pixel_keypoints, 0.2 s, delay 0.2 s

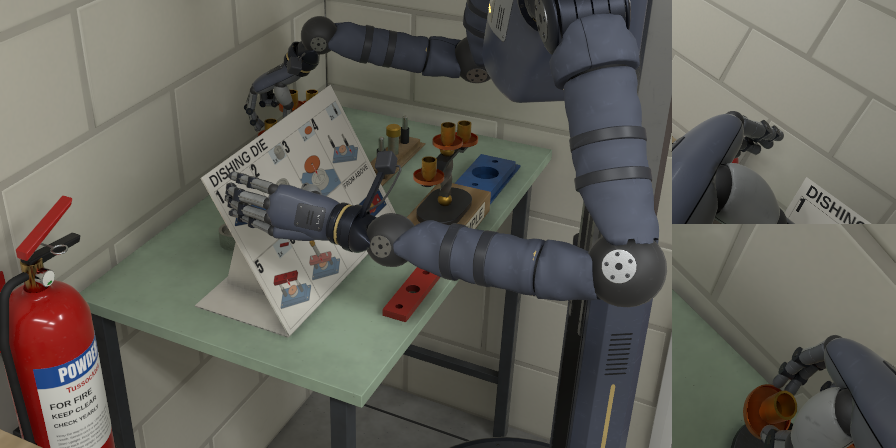R -134 -205 1995, 1 86 51, -96 -13 25, 37, tips 14 21 124, 24 73 126, 7 73 126, -10 40 66, -22 39 60. L -95 -58 1434, -42 -29 86, 89 8 46, 96, tips 15 12 123, 21 -106 124, 4 -106 125, -13 -107 122, -28 -104 102. Base. Camera 989, -2 -86 -51

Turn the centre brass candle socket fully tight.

R435238496452322498423321495t500500500i500501500m500501500r500500500l500500499 L466474500 B500500500
